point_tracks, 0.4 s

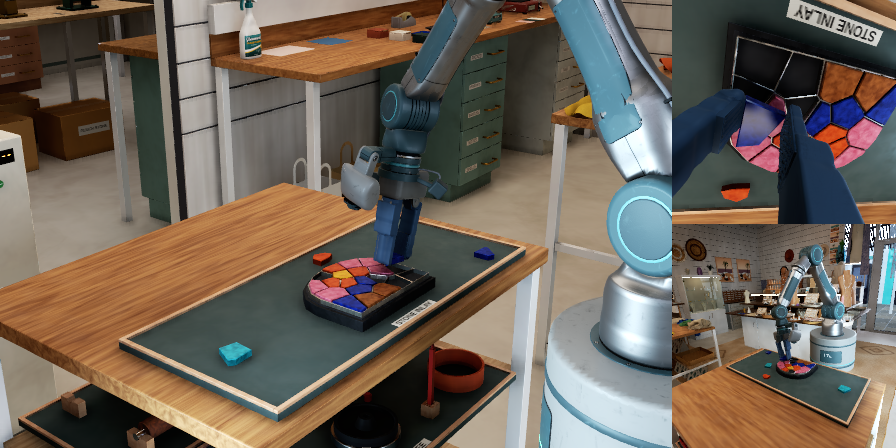R 82 53 1447, -15 97 21, -64 7 -77, 35. Base. Camera 1516, -1 -93 -35
0: (395.9, 184.9, 1.422)
1: (393.8, 253.3, 1.468)
2: (374.4, 256.4, 1.426)
base: (0.000, 0.000, 0.000)

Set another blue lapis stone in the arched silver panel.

0: (403.3, 187.1, 1.426)
1: (400.2, 255.6, 1.468)
2: (385.4, 258.6, 1.433)
